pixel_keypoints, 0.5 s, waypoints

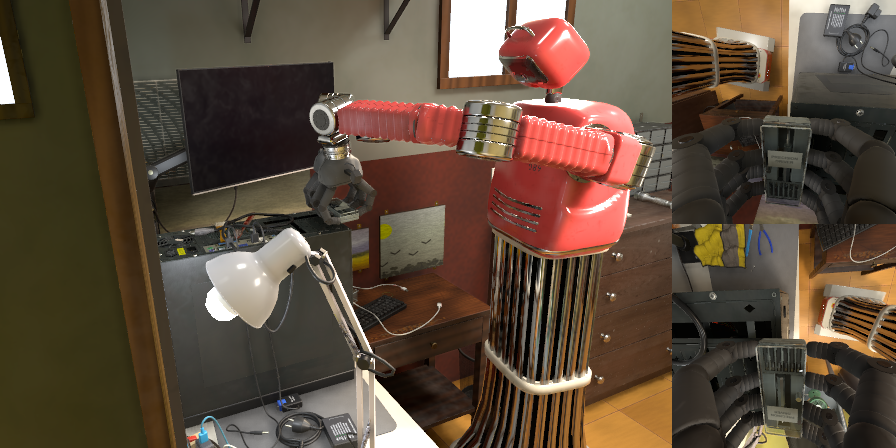R -6 -32 1230, -3 96 29, 92 -9 39, 44, tips 20 -31 133, 18 29 131, -18 28 130, -18 -31 133. L 24 -14 1170, 13 89 43, -90 29 -32, 40, tips 19 30 132, 18 -26 128, -18 -26 129, -18 30 131. Camera 758, -3 -95 -31

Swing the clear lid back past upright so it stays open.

R494405502482483501512476503t499495503i500508505m500508506r500494504 L503415500501493503518484499t500484493i500522491m500522490r500474489
